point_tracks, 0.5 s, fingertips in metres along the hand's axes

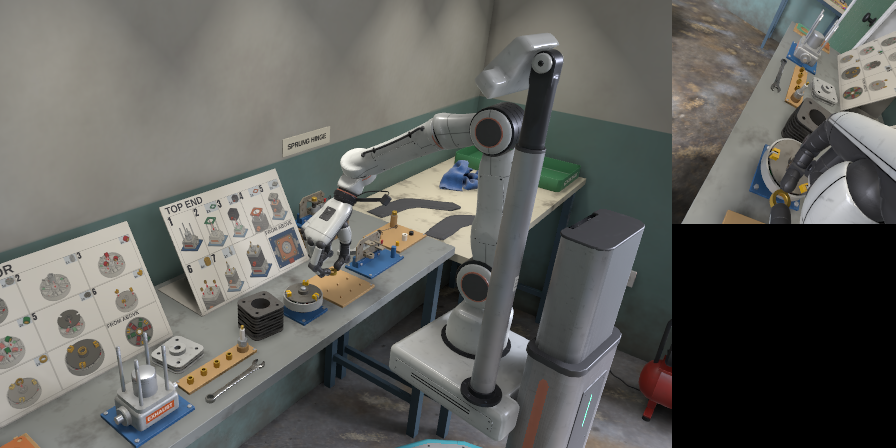R -13 130 1536, 5 89 46, -74 34 -58, 6, tips 25 47 155, 26 84 156, 9 64 89, -14 61 80, -31 59 72. Base. Camera 875, 5 -90 -43
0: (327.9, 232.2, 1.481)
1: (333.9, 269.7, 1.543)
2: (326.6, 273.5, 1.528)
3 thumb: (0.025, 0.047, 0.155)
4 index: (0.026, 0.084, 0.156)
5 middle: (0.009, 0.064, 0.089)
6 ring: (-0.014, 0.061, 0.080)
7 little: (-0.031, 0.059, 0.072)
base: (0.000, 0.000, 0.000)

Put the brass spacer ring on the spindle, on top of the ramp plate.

0: (300.8, 243.5, 1.444)
1: (304.9, 281.8, 1.506)
2: (298.9, 284.6, 1.494)
3 thumb: (0.026, 0.057, 0.150)
4 index: (0.027, 0.075, 0.152)
5 middle: (0.009, 0.063, 0.090)
6 ring: (-0.015, 0.061, 0.080)
7 little: (-0.030, 0.059, 0.073)
